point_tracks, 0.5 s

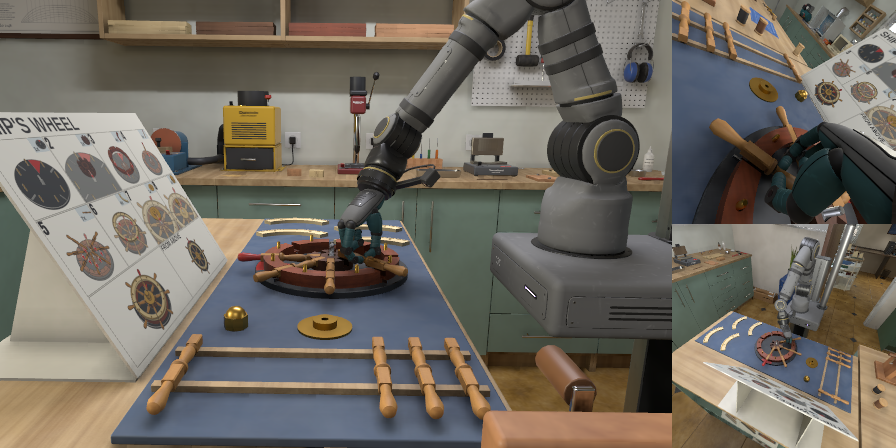R 41 61 784, 8 99 15, -78 16 -61, 1, tips 15 29 90, 16 46 92, 5 38 52. Base. Camera 268, 1 -98 -21
0: (355.7, 185.5, 0.766)
1: (366.1, 261.0, 0.791)
2: (356.3, 263.7, 0.778)
3: (0.015, 0.029, 0.090)
4: (0.016, 0.046, 0.092)
5: (0.005, 0.038, 0.052)
base: (0.000, 0.000, 0.000)

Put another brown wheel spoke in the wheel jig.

0: (353.8, 187.7, 0.771)
1: (365.6, 263.4, 0.791)
2: (356.2, 265.9, 0.778)
3: (0.015, 0.034, 0.088)
4: (0.017, 0.041, 0.089)
5: (0.005, 0.038, 0.053)
